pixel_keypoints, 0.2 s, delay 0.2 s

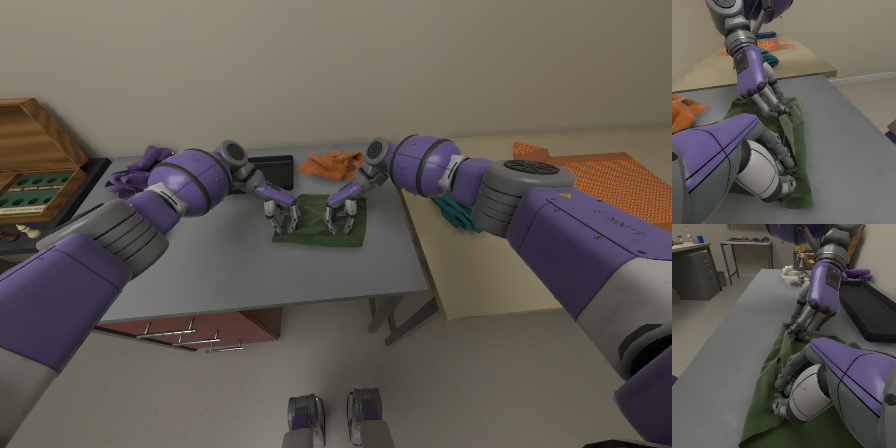R 16 16 621, 4 91 42, -98 -4 19, 12, tips 15 36 123, 24 64 125, 6 63 125, -10 41 62. L -141 13 621, 3 88 47, -97 14 -20, 10, tips 15 -35 124, 23 -60 125, 6 -59 124, -10 -41 62. Base. Head -5 55. Camera 1341, 0 -57 -82

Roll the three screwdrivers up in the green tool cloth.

R503444500513507498497506502t500489501i500504500m500505501r500500504 L442444500440508497457503503t500509501i501492500m500491501r500500504 B500500500
